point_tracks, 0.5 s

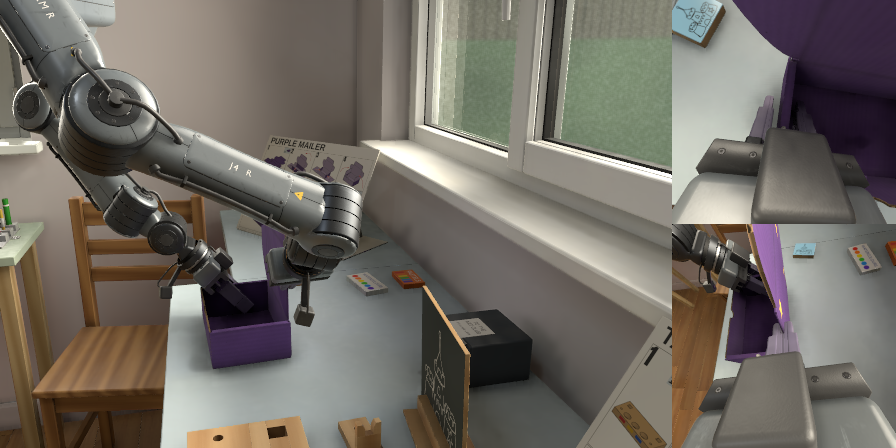R -83 95 1016, -27 33 90, 94 -10 32, 3. L -187 157 1219, 64 67 38, 27 27 -93, 30. Base. Camera 525, -1 -96 -29
0: (301.7, 259.4, 0.907)
1: (279.7, 279.9, 1.012)
2: (292.8, 278.2, 1.020)
10: (200.3, 261.9, 1.173)
11: (244.5, 304.9, 1.196)
12: (241.5, 295.3, 1.242)
base: (0.000, 0.000, 0.000)

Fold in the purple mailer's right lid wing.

0: (301.4, 259.7, 0.908)
1: (280.4, 280.0, 1.014)
2: (292.0, 278.5, 1.020)
10: (190.5, 229.8, 1.161)
11: (236.1, 273.1, 1.184)
12: (233.3, 264.6, 1.230)
